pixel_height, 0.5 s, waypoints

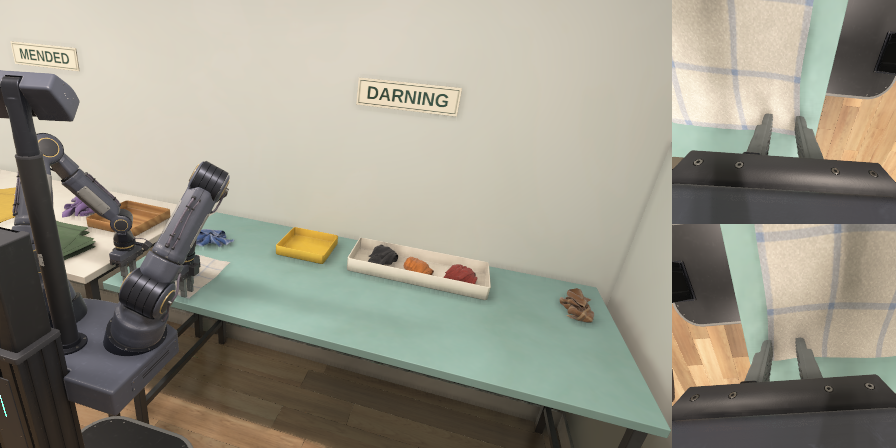R -461 845 1276, 0 100 0, 28 0 96, 28. L -689 845 1341, 0 100 1, -27 1 -96, 28. Base. Camera 861, 3 40 92, 100 -8 0

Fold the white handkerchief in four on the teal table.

R186291012 L129277013
